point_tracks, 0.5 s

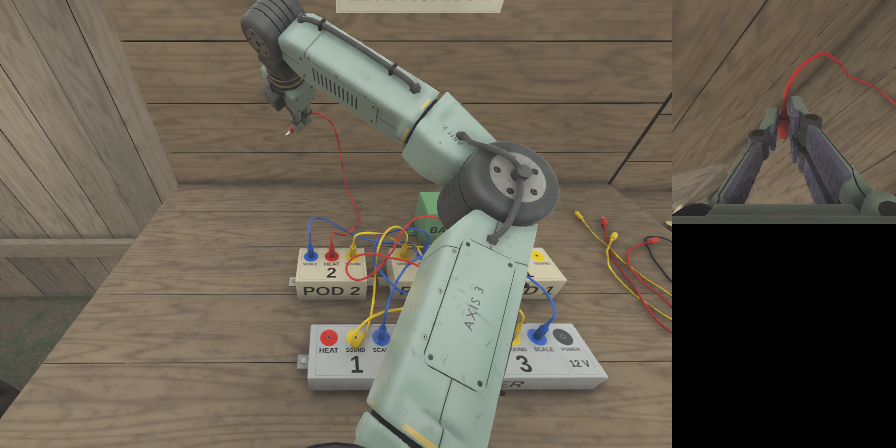R -83 -231 646, 0 17 99, 69 71 -12, 11. Base. Head 0 40. Camera 501, 0 -77 -64
0: (288.6, 83.1, 0.528)
1: (292.6, 113.2, 0.648)
2: (302.0, 122.5, 0.644)
base: (0.000, 0.000, 0.000)
head: (0.000, 0.700)

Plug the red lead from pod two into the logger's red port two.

0: (285.2, 94.7, 0.523)
1: (293.0, 116.6, 0.643)
2: (300.3, 121.9, 0.642)
